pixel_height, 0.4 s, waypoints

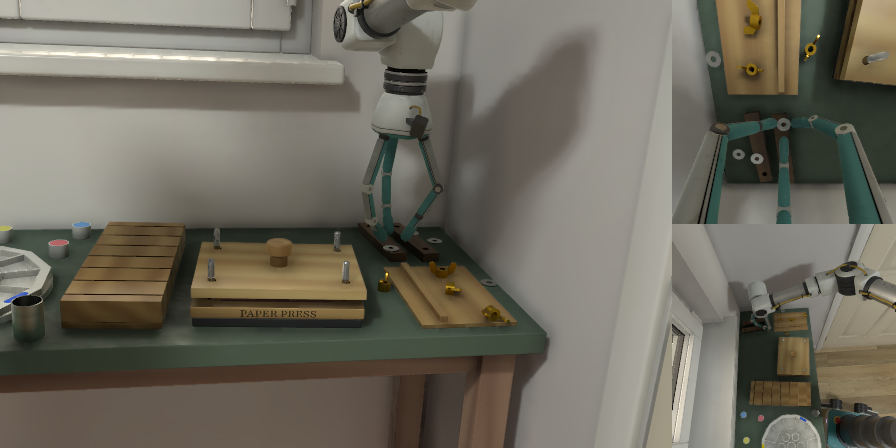R 101 337 1048, 0 100 0, -94 -1 33, 25, tips 0 -19 200, 16 10 200, -17 10 199. Base. Camera 380, 2 30 95, 100 -5 0

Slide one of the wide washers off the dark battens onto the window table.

R390240026500500500501t500500500i500500500m500500500 B500500500
